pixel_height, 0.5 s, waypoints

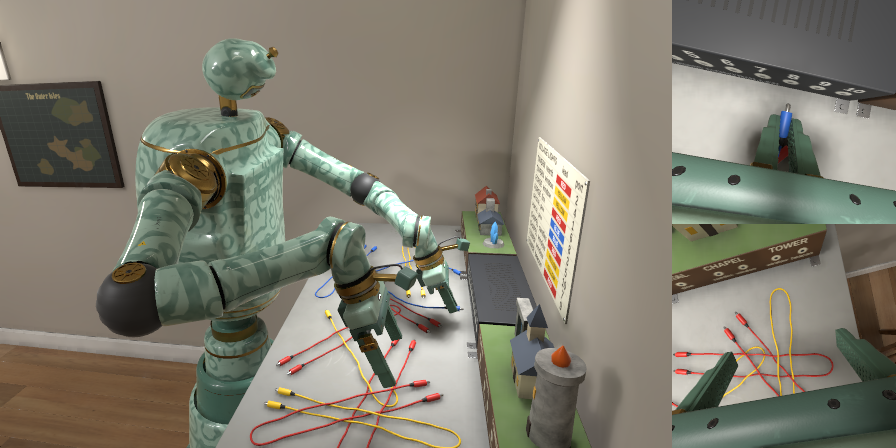R 68 469 609, 37 93 -8, -21 0 -98, 110. L 253 588 941, 41 91 -9, -22 0 -98, 11. Base. Camera 641, -2 36 93, 100 5 0

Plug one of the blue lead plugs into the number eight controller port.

R390353173 L453308045500500500489 B500500500
